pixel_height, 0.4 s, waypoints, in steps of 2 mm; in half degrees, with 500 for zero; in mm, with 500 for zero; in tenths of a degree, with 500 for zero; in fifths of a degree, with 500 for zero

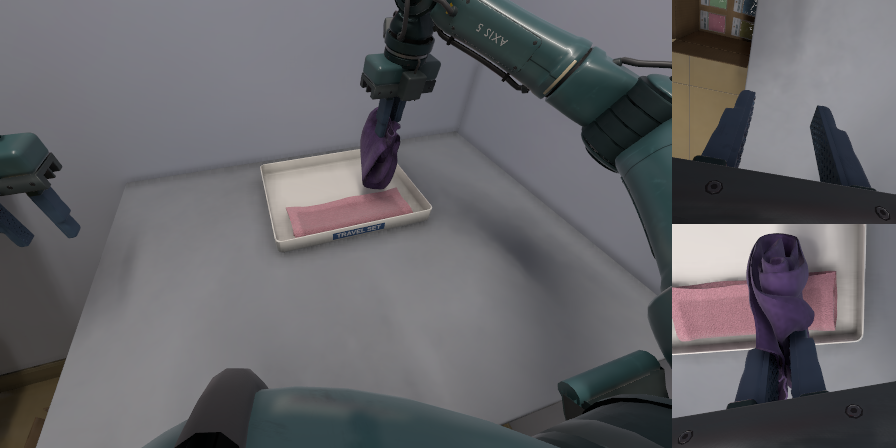R 90 251 501, -10 99 12, 92 5 39, 10. L -376 275 265, 0 100 1, 96 0 28, 44. Base. Head -17 45. Camera 1263, 0 70 71, 100 0 0

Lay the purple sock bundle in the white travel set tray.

R311122493508512499495 L044230494 B500500500 E500500
